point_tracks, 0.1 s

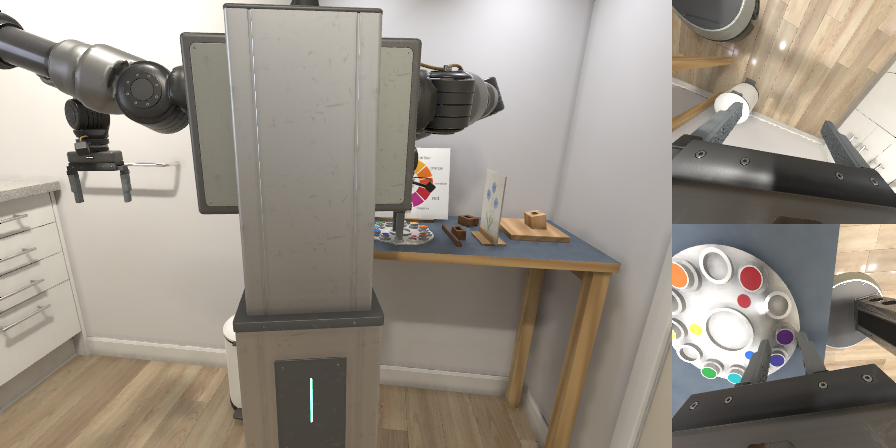R 184 18 1030, -1 96 29, 3 29 -96, 38. L -612 -69 912, 0 96 28, -100 2 -9, 110. Base. Camera 1170, 0 -96 -28
0: (399.2, 189.1, 0.996)
1: (394.9, 226.1, 1.058)
2: (398.8, 232.0, 1.002)
10: (93.7, 150.3, 0.878)
11: (76.4, 197.1, 0.907)
12: (128.4, 196.4, 0.918)
base: (0.000, 0.000, 0.000)

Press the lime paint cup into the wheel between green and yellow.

0: (390.4, 181.5, 1.005)
1: (386.8, 218.6, 1.067)
2: (390.1, 224.0, 1.011)
10: (93.6, 150.5, 0.879)
11: (76.2, 197.2, 0.907)
12: (128.2, 196.5, 0.918)
